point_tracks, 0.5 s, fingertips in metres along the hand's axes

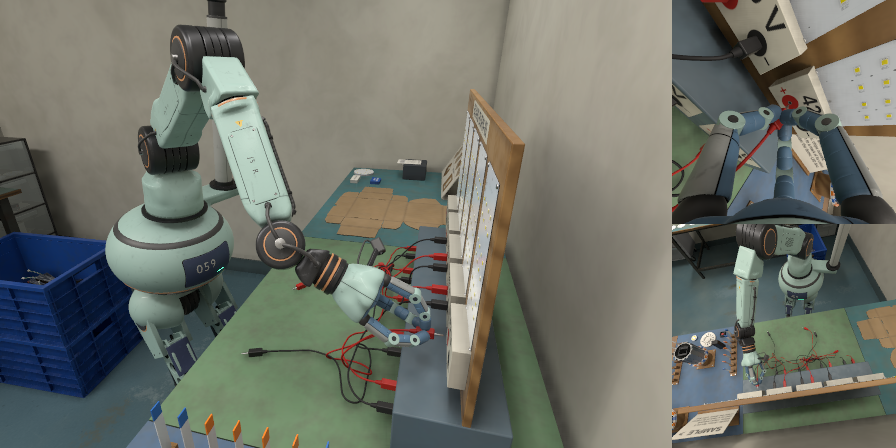R 135 158 587, 87 49 2, 5 -5 -100, 3, tips 0 -12 145, 3 1 142, -12 8 146. Base. Camera 556, -1 -92 -40
0: (354.7, 287.2, 0.585)
1: (419.9, 323.6, 0.599)
2: (424.1, 326.9, 0.576)
3 thumb: (0.000, -0.012, 0.145)
4 index: (0.003, 0.001, 0.142)
5 middle: (-0.012, 0.008, 0.146)
base: (0.000, 0.000, 0.000)

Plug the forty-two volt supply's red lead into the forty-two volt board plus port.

0: (369.9, 290.6, 0.579)
1: (435.4, 327.3, 0.593)
2: (440.2, 330.8, 0.570)
3 thumb: (-0.002, 0.009, 0.132)
4 index: (-0.003, -0.002, 0.139)
5 middle: (0.011, -0.015, 0.125)
